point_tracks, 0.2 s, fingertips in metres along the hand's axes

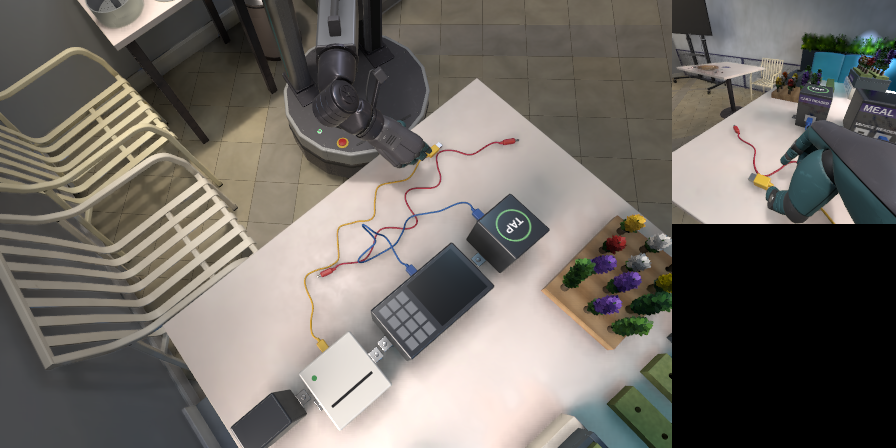R 181 -175 924, 49 -8 87, 67 67 -32, 17, tips 15 23 122, 15 72 123, 7 36 87, -9 31 78, -18 32 70. Base. Camera 906, -10 -33 -94
0: (398.2, 137.1, 0.820)
1: (412.3, 136.9, 0.930)
2: (424.6, 147.2, 0.919)
3 thumb: (0.015, 0.023, 0.122)
4 index: (0.015, 0.072, 0.123)
5 middle: (0.007, 0.036, 0.087)
6 ring: (-0.009, 0.031, 0.078)
7 little: (-0.018, 0.032, 0.070)
base: (0.000, 0.000, 0.000)

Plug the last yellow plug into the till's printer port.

0: (397.8, 140.7, 0.835)
1: (411.6, 140.4, 0.945)
2: (423.6, 150.5, 0.933)
5 middle: (0.007, 0.037, 0.087)
7 little: (-0.018, 0.032, 0.071)
